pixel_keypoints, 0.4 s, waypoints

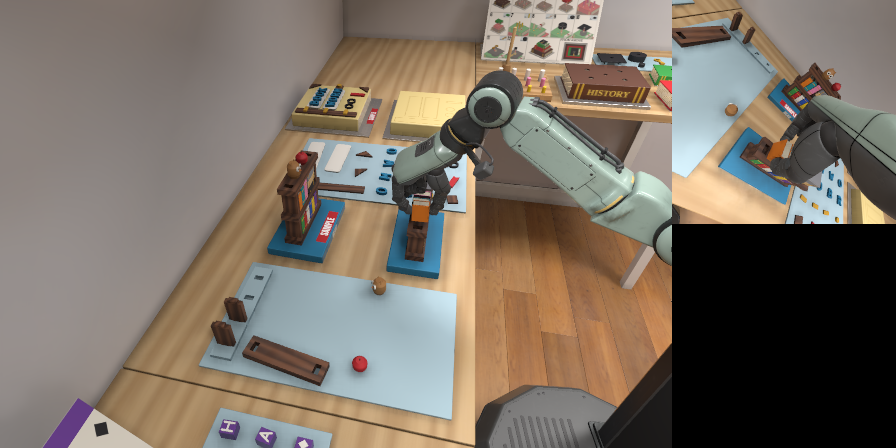R 167 -33 854, 20 64 74, -95 -5 30, 15, tips 20 32 149, 20 79 150, 8 54 76, -13 51 68. Camera 690, -3 -75 -66

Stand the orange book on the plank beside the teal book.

R581408506588475510577474504t501512498i502487497m500499501r500499500
